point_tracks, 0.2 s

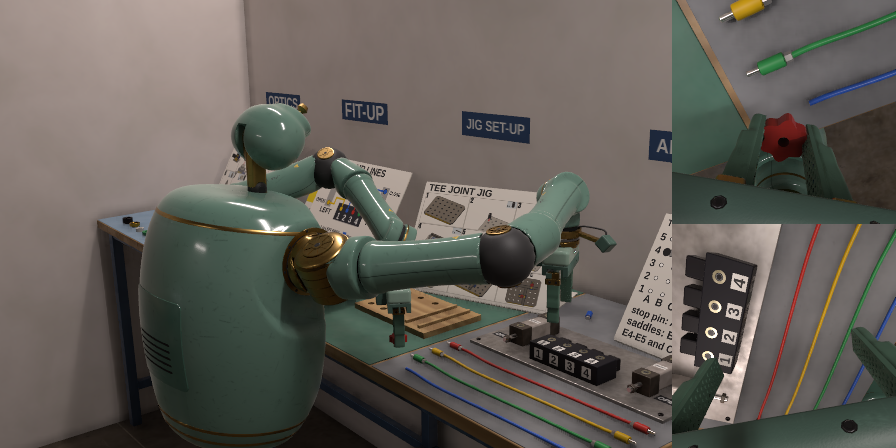R 419 153 1507, 4 97 24, -44 23 -87, 110. L 130 235 1662, 5 97 24, -1 24 -97, 31. Base. Camera 707, -4 -97 -25
0: (560.4, 242.7, 1.479)
1: (565.4, 293.7, 1.564)
2: (551.5, 316.0, 1.451)
10: (396.3, 281.2, 1.633)
11: (398.8, 341.3, 1.637)
12: (397.3, 331.8, 1.687)
base: (0.000, 0.000, 0.000)

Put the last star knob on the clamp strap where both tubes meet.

0: (560.3, 242.6, 1.479)
1: (565.3, 293.6, 1.564)
2: (551.4, 315.9, 1.451)
10: (392.5, 255.8, 1.651)
11: (397.1, 314.1, 1.662)
12: (391.0, 307.4, 1.701)
